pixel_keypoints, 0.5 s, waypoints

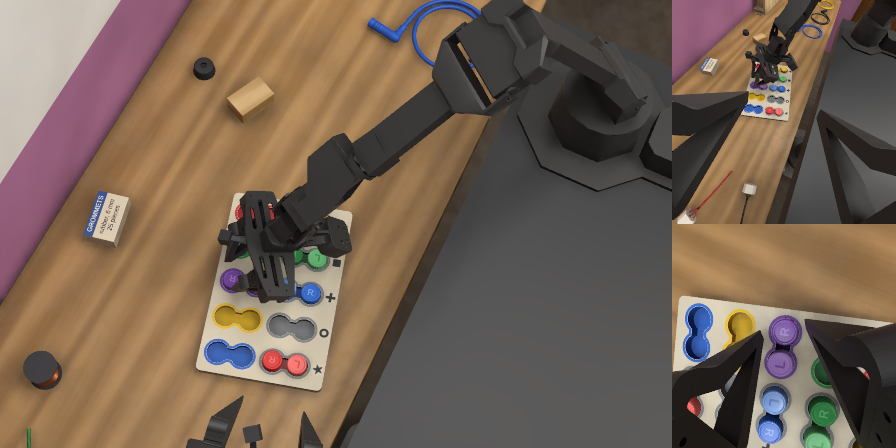R -137 67 1537, -48 42 77, -21 -91 36, 41. L -70 206 1197, 11 -52 85, 97 25 3, 66. Camera 2234, 3 -38 -93

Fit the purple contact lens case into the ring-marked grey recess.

R437523507403603507395546505 L414884500
